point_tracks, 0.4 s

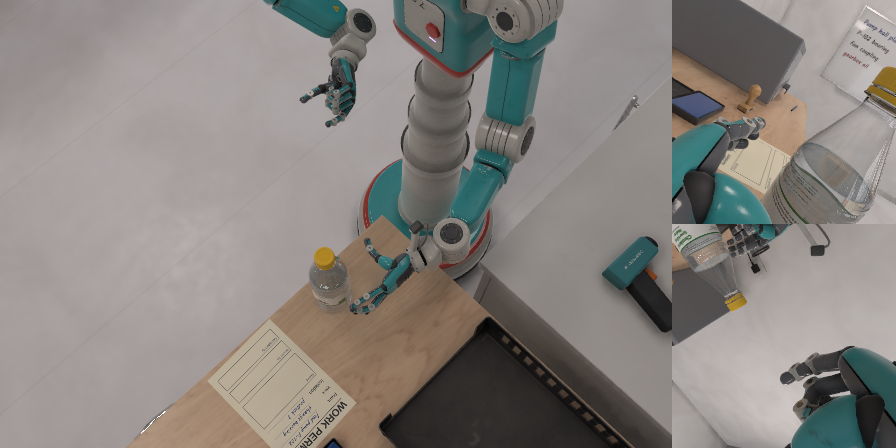R -28 -173 1044, -75 57 -34, 66 68 -33, 32, tips 9 2 82, 10 60 82, 4 28 49, -7 26 44, -15 25 40. L 30 77 1079, -97 -13 22, 20 -91 36, 63, tips 10 25 69, 14 -88 71, 3 -88 71, -8 -88 68, -21 -83 54. Camera 1155, -7 -38 -92
0: (374.0, 71.7, 1.085)
1: (305.8, 99.5, 1.053)
2: (327.9, 120.8, 1.036)
3: (0.009, 0.002, 0.082)
4: (0.010, 0.060, 0.082)
5: (0.004, 0.028, 0.049)
6: (-0.007, 0.026, 0.044)
7: (-0.015, 0.025, 0.040)
10: (429.3, 282.8, 1.053)
11: (358.7, 247.5, 1.094)
12: (348.7, 296.7, 1.064)
13: (0.010, 0.025, 0.069)
14: (0.014, -0.088, 0.071)
15: (0.003, -0.088, 0.071)
16: (-0.008, -0.088, 0.068)
17: (-0.021, -0.083, 0.054)

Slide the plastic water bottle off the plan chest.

0: (374.1, 71.5, 1.085)
1: (306.0, 99.4, 1.053)
2: (328.0, 120.5, 1.036)
5: (0.004, 0.028, 0.048)
6: (-0.007, 0.027, 0.043)
7: (-0.014, 0.025, 0.040)
10: (404.3, 281.6, 1.065)
11: (335.5, 246.8, 1.106)
12: (325.0, 295.4, 1.076)
13: (0.009, 0.025, 0.070)
14: (0.014, -0.089, 0.069)
17: (-0.020, -0.083, 0.054)
